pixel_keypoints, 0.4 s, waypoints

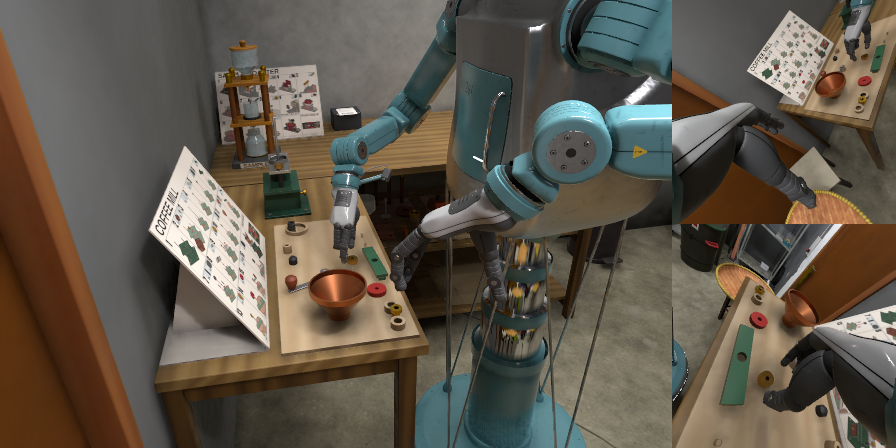R 26 59 1076, 5 89 46, -27 45 -85, 30, tips 15 15 124, 15 78 126, 7 43 74. L 141 75 598, 5 89 45, 93 12 -34, 96, tips 15 12 123, 21 -106 124, 4 -106 125. Base. Camera 588, -5 -89 -46

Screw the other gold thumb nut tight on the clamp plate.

R512475508517540503513553511t500507500i500492500m500500500 L618456500 B500499500
